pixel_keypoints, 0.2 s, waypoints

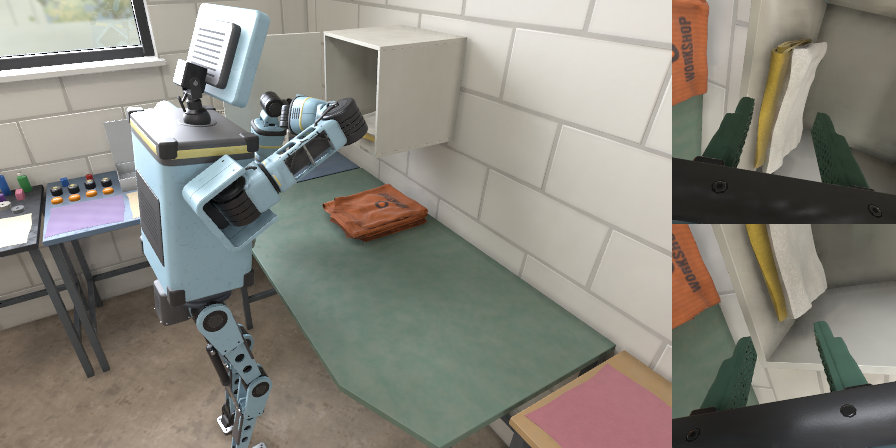R 31 -319 1478, 82 6 57, 31 -89 -34, 50. L -48 -393 1598, 82 8 57, 32 -88 -34, 50. Base. Camera 950, -1 -85 -52

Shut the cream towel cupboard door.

R478349499505374499511345499 L458329499489326499483354499 B478497507
